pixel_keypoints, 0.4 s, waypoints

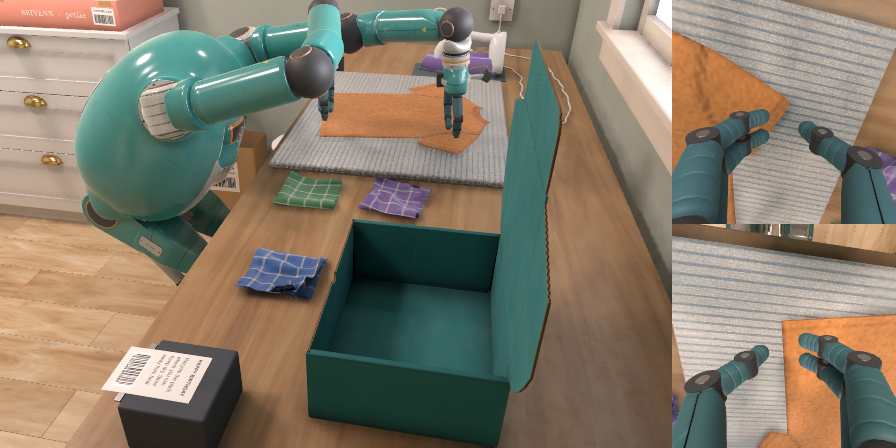R -27 -284 1462, 0 83 56, 4 -56 83, 30, tips 0 -24 146, 12 23 147, -12 23 147. L 278 -228 1378, 10 83 54, -4 55 -84, 29, tips 0 23 145, 12 -23 146, -12 -23 147. Base. Camera 1382, 0 -85 -53

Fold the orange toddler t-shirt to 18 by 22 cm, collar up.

R488258500488336498489322502t500500500i500501501m500500501 L618280500618361498616346502t500501500i500500500m500500500 B500522500
